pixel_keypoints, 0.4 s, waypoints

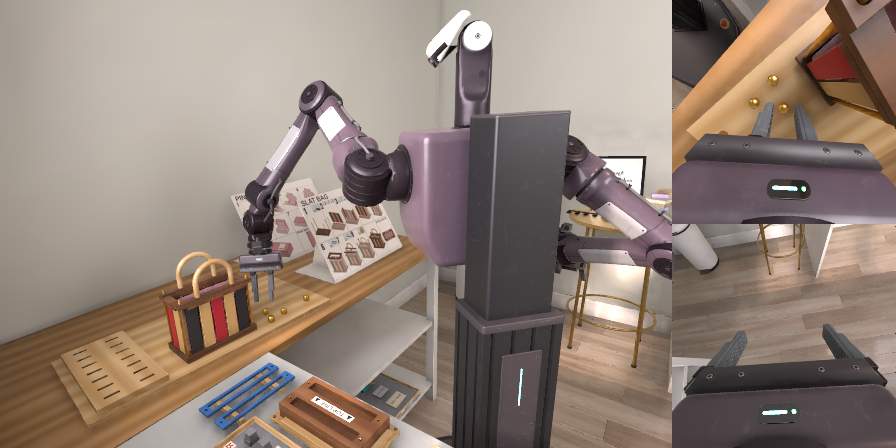R 740 157 1291, 52 54 66, 71 15 -69, 110. L -199 200 1087, 7 100 3, -100 7 -2, 30. Base. Camera 542, -6 -96 -27

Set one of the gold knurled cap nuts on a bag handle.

R718543500 L426561511420626511438624511 B500500500
